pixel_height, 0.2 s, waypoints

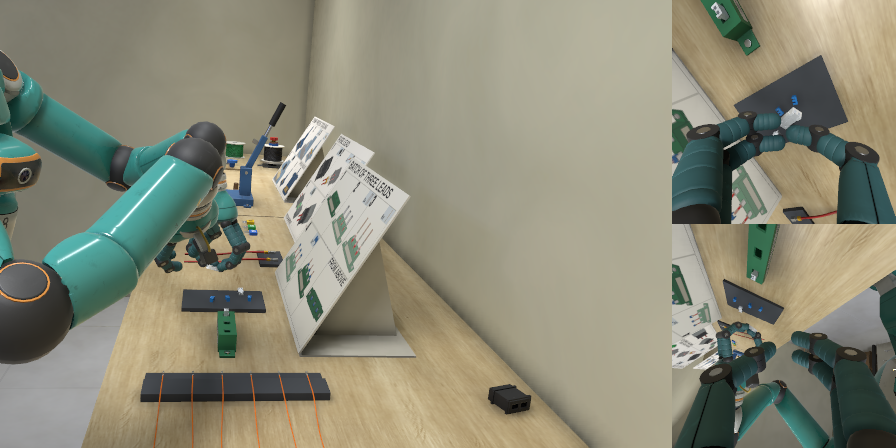R -210 293 992, -18 70 69, -79 31 -52, 16, tips 0 -17 146, 12 16 147, -12 16 146. L -180 369 1169, 17 98 -5, -92 18 36, 2, tips 0 11 129, 12 -11 131, -12 -6 129. Base. Camera 435, 2 22 98, 100 -9 0

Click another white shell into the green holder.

R183254141500500500501t500500500i500500500m500500500 L210272075480486515498t500497499i500504498m500501500 B500500500
